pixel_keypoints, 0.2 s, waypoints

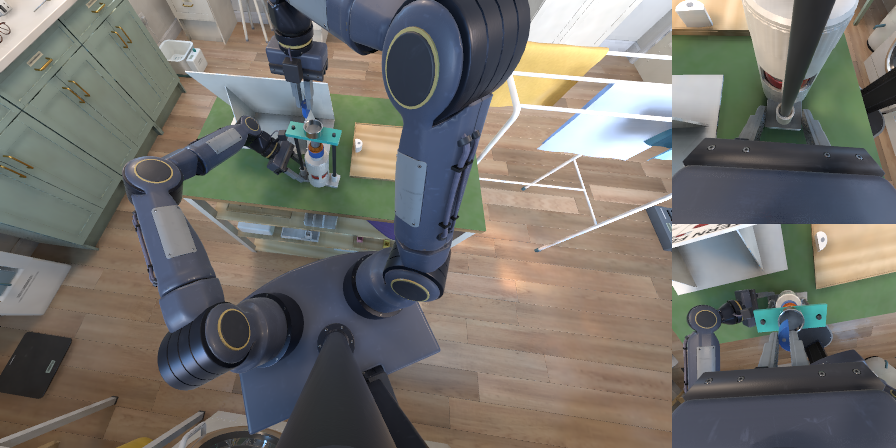R -75 -292 534, 0 38 92, 97 22 -9, 15. L -120 -187 814, 69 43 59, -24 90 -38, 51. Base. Camera 698, 0 -38 -92

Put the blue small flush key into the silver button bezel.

R460239513464319509472321512 L438392501464433504469412499 B501500500
